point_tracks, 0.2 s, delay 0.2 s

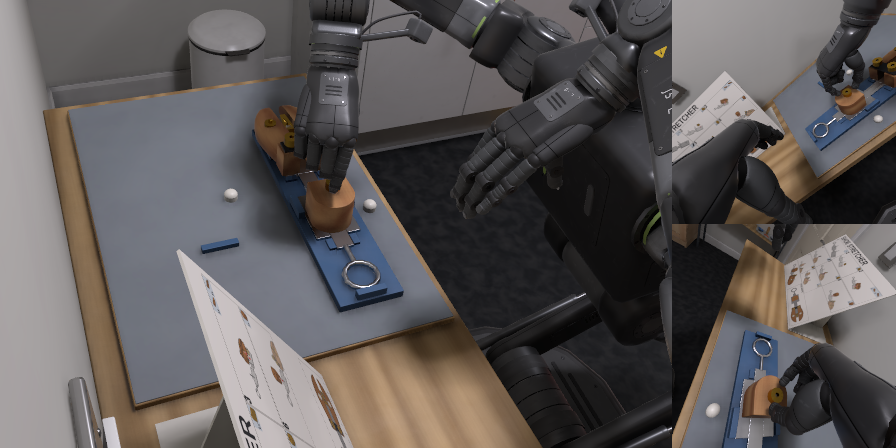R -2 -66 942, -10 70 70, -3 71 -71, 14, tips 15 27 124, 15 68 126, 7 44 74, -10 40 66, -21 40 59. L 191 -42 796, -9 71 70, 95 -15 27, 96, tips 15 12 123, 21 -106 124, 4 -106 125, -13 -107 122, -28 -104 102. Camera 718, 9 -71 -70
0: (343.4, 96.2, 0.857)
1: (334.1, 163.9, 0.954)
2: (333.4, 180.8, 0.930)
3: (0.015, 0.027, 0.124)
4: (0.015, 0.068, 0.126)
5: (0.007, 0.044, 0.074)
6: (-0.010, 0.040, 0.066)
7: (-0.021, 0.040, 0.059)
10: (539.3, 94.2, 0.712)
11: (553.6, 178.0, 0.812)
12: (460.6, 192.1, 0.780)
13: (0.015, 0.012, 0.123)
14: (0.021, -0.106, 0.124)
15: (0.004, -0.106, 0.125)
16: (-0.013, -0.107, 0.122)
17: (-0.028, -0.104, 0.102)

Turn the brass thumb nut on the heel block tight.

0: (343.0, 96.9, 0.859)
1: (323.5, 167.6, 0.949)
2: (343.9, 179.4, 0.936)
4: (0.015, 0.067, 0.126)
5: (0.007, 0.044, 0.075)
6: (-0.010, 0.041, 0.066)
7: (-0.021, 0.039, 0.059)
10: (539.7, 94.0, 0.712)
11: (554.0, 177.8, 0.812)
12: (461.0, 192.0, 0.780)
